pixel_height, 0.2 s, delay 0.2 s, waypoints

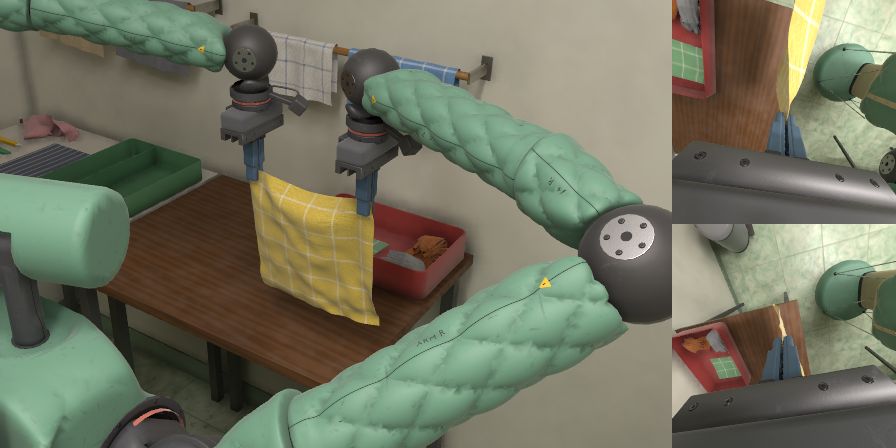R 56 562 1079, 0 100 0, -55 0 -83, 2. L -130 561 1200, 0 100 0, -54 0 -84, 2. Camera 903, 1 48 88, 100 -2 0

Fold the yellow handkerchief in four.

R351235306500500500501 L239197307499500499501
